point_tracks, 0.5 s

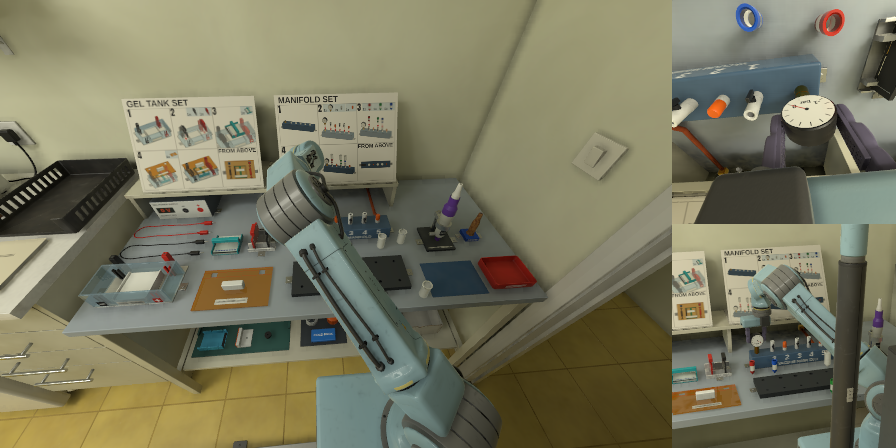R -82 -42 801, 0 72 70, -98 12 -13, 49. Base. Head -4 44. Camera 636, 0 -72 -70
0: (307.5, 180.1, 0.717)
1: (320.5, 209.2, 0.805)
2: (299.9, 211.6, 0.797)
base: (0.000, 0.000, 0.000)
head: (-0.073, 0.771)

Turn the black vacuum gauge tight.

0: (308.1, 179.7, 0.715)
1: (319.4, 209.8, 0.800)
2: (301.6, 210.4, 0.797)
